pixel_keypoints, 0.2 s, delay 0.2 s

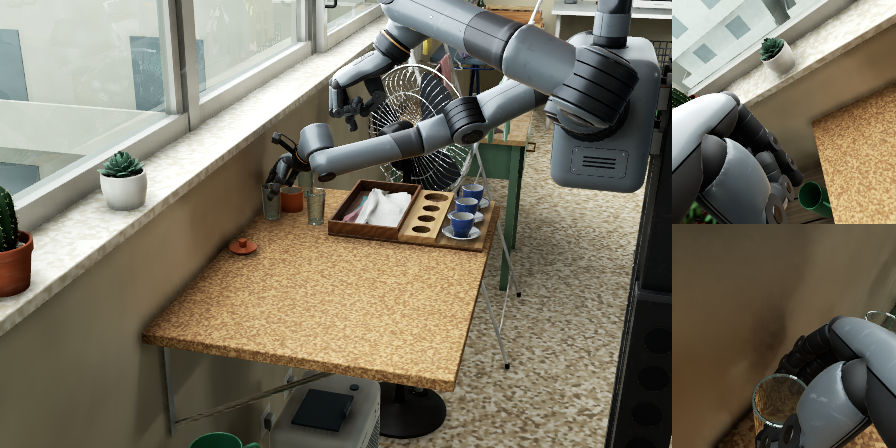R -162 -85 2053, -50 81 30, -8 -39 92, 41, tips 17 16 123, 26 74 125, 6 74 124, -13 41 59. L 30 -171 1397, -1 92 39, 100 1 -2, 0, tips 23 -44 81, 23 -47 124, 6 -44 75, -13 -40 67. Base. Camera 794, 0 -92 -39

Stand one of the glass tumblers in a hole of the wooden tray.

R462370478439437482439427476t501513498i499493499m500493498r500500498 L517247500t500500500i500500500m500500501r500501501 B500500500
